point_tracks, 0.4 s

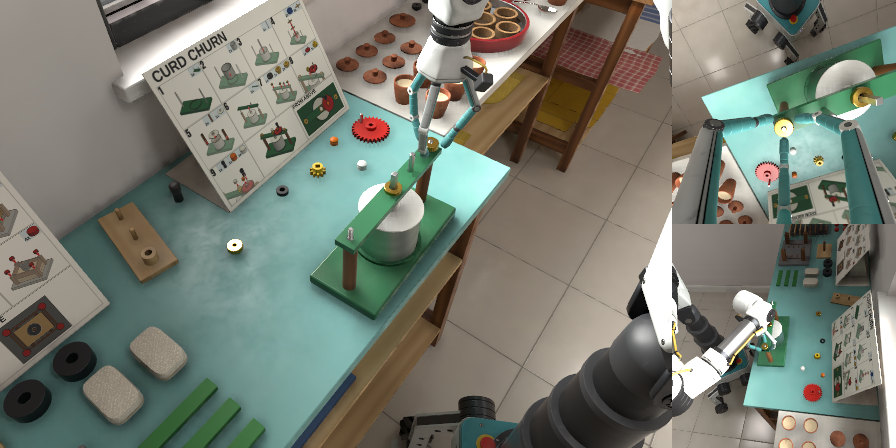R 168 -144 892, 0 65 76, -100 4 -3, 38, tips 0 -25 199, 22 12 200, -22 13 200. Base. Camera 1556, 0 -65 -76
0: (440.2, 83.9, 0.800)
1: (445.6, 141.2, 0.892)
2: (413.4, 142.4, 0.891)
3: (0.000, -0.025, 0.199)
4: (0.022, 0.012, 0.200)
5: (-0.022, 0.013, 0.200)
base: (0.000, 0.000, 0.000)

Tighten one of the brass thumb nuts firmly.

0: (439.7, 83.9, 0.800)
1: (442.6, 141.5, 0.892)
2: (415.7, 142.2, 0.891)
3: (0.000, -0.020, 0.199)
4: (0.017, 0.009, 0.200)
5: (-0.017, 0.010, 0.200)
